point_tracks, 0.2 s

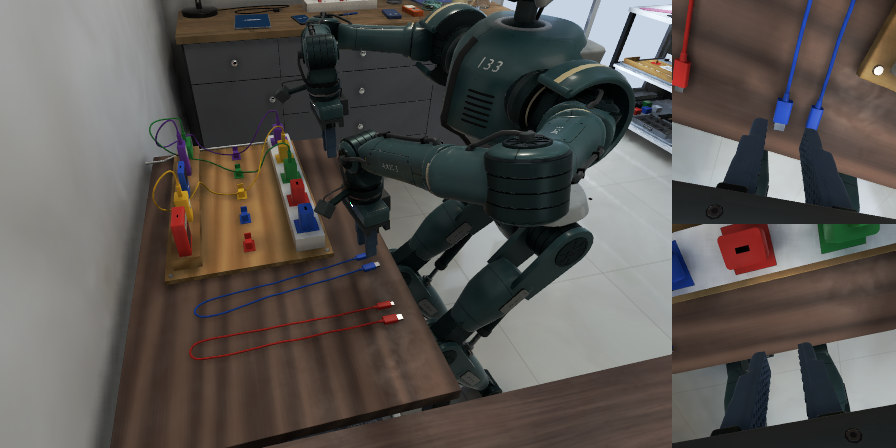R -14 -168 968, 8 77 63, -25 -60 76, 24. L 60 40 851, 8 76 65, -37 -58 73, 28. Base. Camera 614, 0 -79 -62
0: (323.7, 95.3, 0.892)
1: (331.3, 152.0, 0.951)
2: (326.5, 142.7, 0.985)
10: (363.1, 194.0, 0.773)
11: (360.7, 236.0, 0.868)
12: (371.0, 251.1, 0.834)
base: (0.000, 0.000, 0.000)

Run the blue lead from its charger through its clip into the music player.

0: (323.7, 95.3, 0.892)
1: (331.3, 152.0, 0.951)
2: (326.6, 142.7, 0.985)
10: (363.4, 199.6, 0.781)
11: (361.7, 241.1, 0.875)
12: (371.4, 255.2, 0.842)
